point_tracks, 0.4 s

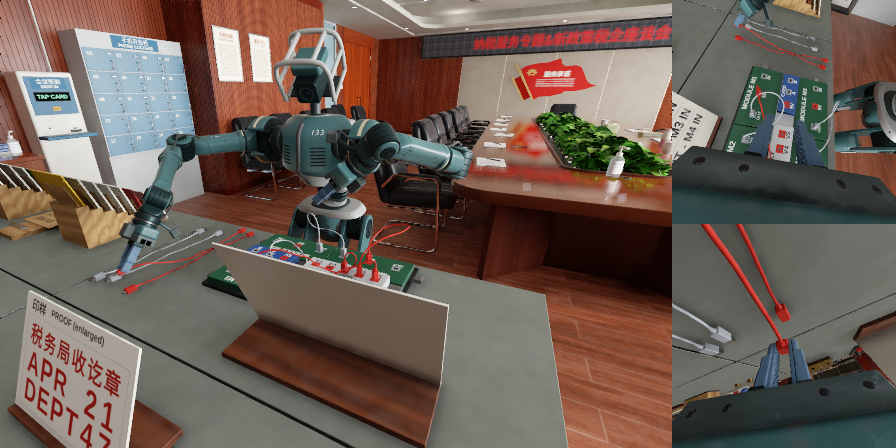R -579 118 877, -30 92 -23, 79 10 -61, 15. L -35 -69 800, -64 51 57, 46 -35 82, 30. Base. Camera 512, -1 -92 -38
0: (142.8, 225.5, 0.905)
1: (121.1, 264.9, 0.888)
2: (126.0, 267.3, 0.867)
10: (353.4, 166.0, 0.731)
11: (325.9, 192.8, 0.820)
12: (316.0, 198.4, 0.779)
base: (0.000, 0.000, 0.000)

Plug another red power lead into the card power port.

0: (150.3, 197.8, 0.882)
1: (140.5, 241.0, 0.868)
2: (141.9, 240.7, 0.853)
10: (353.5, 166.0, 0.731)
11: (325.9, 192.8, 0.820)
12: (316.1, 198.3, 0.779)
